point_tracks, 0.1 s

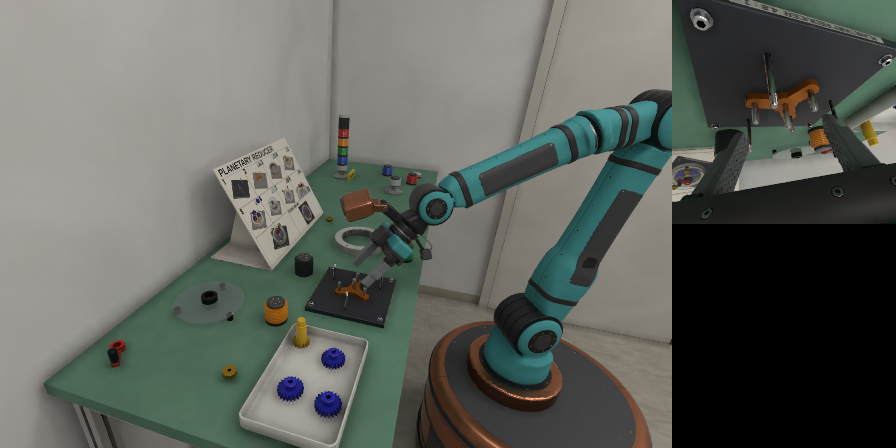R 64 112 871, -68 71 18, 21 42 -88, 78. Camera 537, 4 -90 -42
0: (397.3, 234.6, 0.850)
1: (356.2, 259.3, 0.914)
2: (367.5, 281.4, 0.828)

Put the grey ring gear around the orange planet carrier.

0: (396.0, 222.8, 0.869)
1: (358.1, 245.9, 0.945)
2: (363.2, 266.0, 0.856)
